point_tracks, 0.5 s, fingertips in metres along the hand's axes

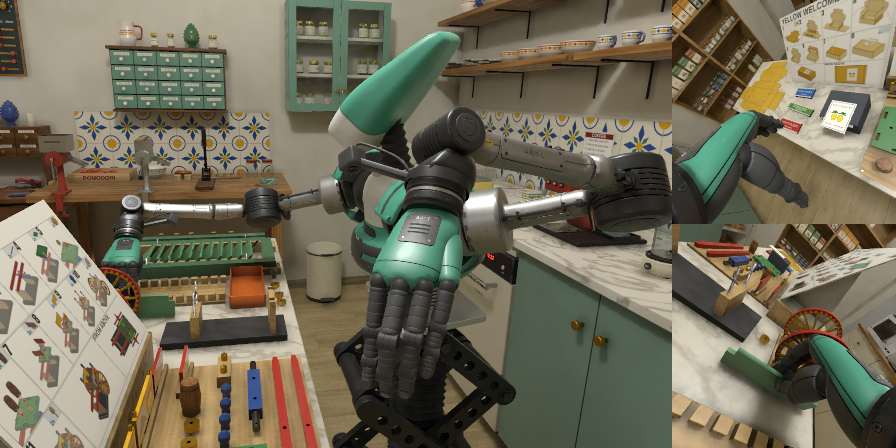R -466 167 1098, 2 100 8, 20 7 -98, 2, tips 15 39 124, 24 57 126, 6 57 125, -10 41 63, -21 40 57. L 58 121 472, -3 97 25, 39 -22 89, 96, tips 15 12 123, 21 -106 124, 4 -106 125, -13 -107 122, -28 -104 102. Base. Camera 1366, 2 -97 -25
0: (128.4, 243.7, 1.089)
1: (132.3, 294.7, 1.109)
2: (130.1, 296.9, 1.087)
3 thumb: (0.015, 0.039, 0.124)
4 index: (0.024, 0.057, 0.126)
5 middle: (0.006, 0.057, 0.125)
6 ring: (-0.010, 0.041, 0.063)
7 little: (-0.021, 0.040, 0.057)
10: (401.5, 228.3, 0.441)
11: (408.8, 322.0, 0.523)
12: (375.0, 375.9, 0.420)
13 thumb: (0.015, 0.012, 0.123)
14 index: (0.021, -0.106, 0.124)
15 middle: (0.004, -0.106, 0.125)
16 ring: (-0.013, -0.107, 0.122)
17 little: (-0.028, -0.104, 0.102)
base: (0.000, 0.000, 0.000)

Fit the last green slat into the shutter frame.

0: (125.2, 206.4, 1.068)
1: (129.0, 259.2, 1.087)
2: (127.0, 260.5, 1.067)
3 thumb: (0.017, 0.053, 0.120)
4 index: (0.022, 0.050, 0.123)
5 middle: (0.005, 0.050, 0.123)
6 ring: (-0.010, 0.041, 0.058)
7 little: (-0.021, 0.040, 0.054)
10: (402.0, 228.0, 0.441)
11: (409.2, 321.7, 0.523)
12: (375.4, 375.5, 0.420)
